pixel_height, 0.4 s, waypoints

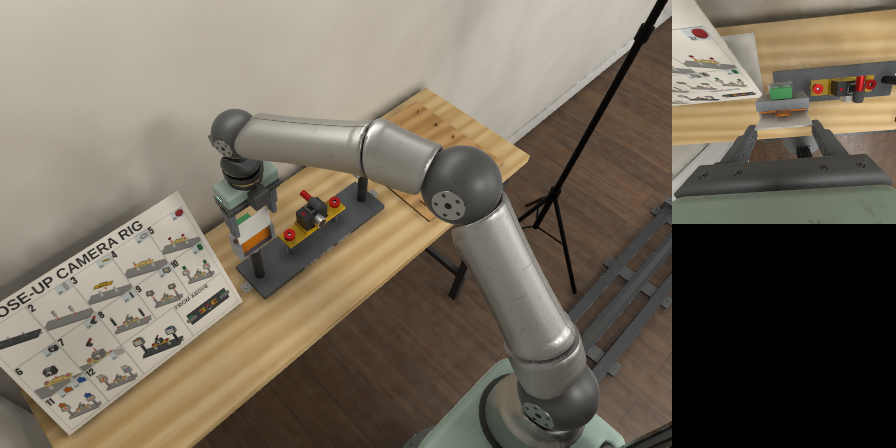R -152 801 581, 0 100 0, 73 0 68, 78. Base. Camera 1060, 1 82 58, 100 -1 0

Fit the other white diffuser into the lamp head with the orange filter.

R253220249500500500492
